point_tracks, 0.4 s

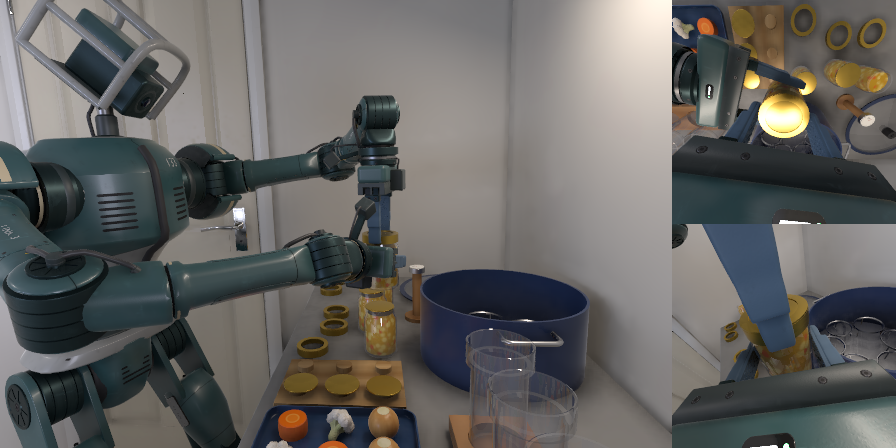R 84 65 721, 47 7 88, 88 4 -47, 65. L 79 16 708, 4 99 16, 34 -16 93, 64. Base. Camera 392, -4 -99 -17
0: (353.1, 259.0, 0.615)
1: (359.9, 256.4, 0.741)
2: (402.9, 260.3, 0.701)
10: (377.5, 164.8, 0.689)
11: (384.0, 227.8, 0.747)
12: (373.1, 236.2, 0.669)
base: (0.000, 0.000, 0.000)

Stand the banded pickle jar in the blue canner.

0: (354.0, 258.3, 0.614)
1: (361.1, 256.3, 0.739)
2: (400.0, 259.5, 0.705)
10: (377.2, 164.7, 0.689)
11: (383.8, 228.1, 0.742)
12: (373.1, 235.6, 0.674)
base: (0.005, 0.053, -0.121)
